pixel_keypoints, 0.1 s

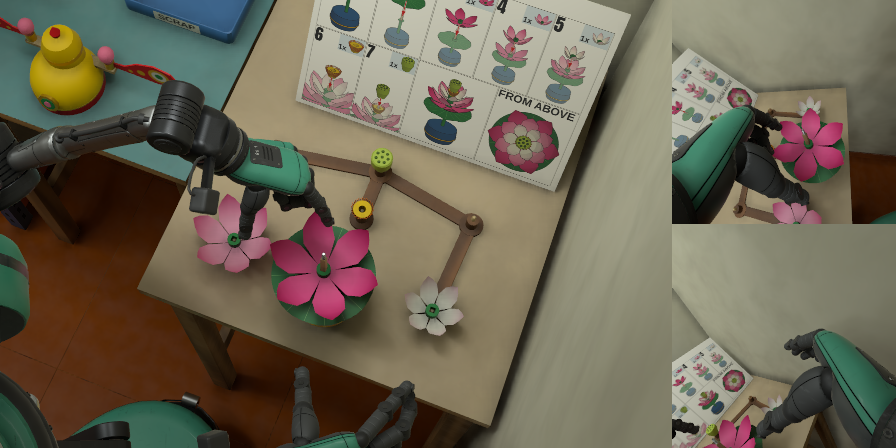R 19 175 1051, 26 -63 73, 96 13 -24, 96, tips 15 -12 123, 21 106 124, 4 106 125, -13 107 122, -28 104 102. L -62 1 1198, 3 61 79, -99 15 -8, 61, tips 15 4 125, 15 -100 125, 6 -44 73, -10 -41 65, -21 -39 58. Base. Camera 1343, 1 -36 -93

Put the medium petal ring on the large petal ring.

R486866500466726500568752500t500500500i500500500r500500500 L409385522384488520451473520t500504499i501498500m500500502r500500501l500500501 B500500500
